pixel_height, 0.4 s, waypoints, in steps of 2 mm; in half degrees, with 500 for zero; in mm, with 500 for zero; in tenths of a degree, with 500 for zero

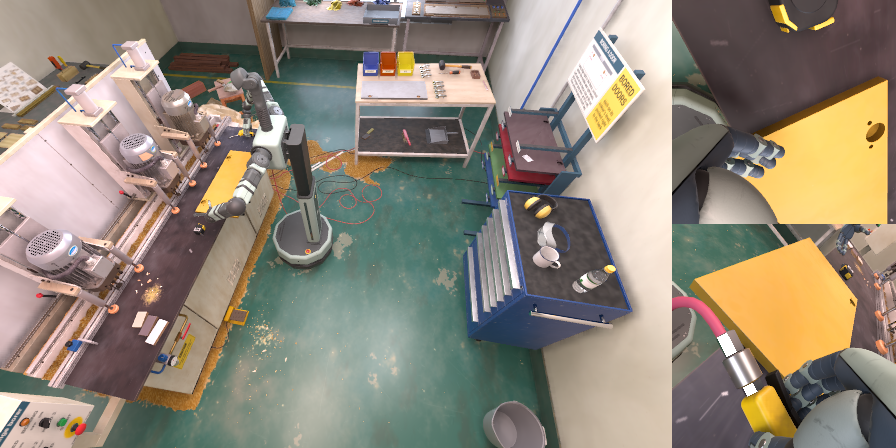R -714 1416 1835, 3 100 0, -22 0 -98, 27, tips 13 24 104, 17 66 106, 3 61 104, -10 65 103. L -822 1389 1105, -36 5 93, -2 -100 5, 81, tips 13 10 103, 17 -89 104, 4 -90 105, -10 -90 102. Base. Camera 2351, -3 82 57, 100 4 0

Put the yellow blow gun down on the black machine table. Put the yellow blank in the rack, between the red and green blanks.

R251131447500499503485t498532484i501486498m502481492r500500500 L212206481t500500500i500500500m500501500r500500500 B500500500
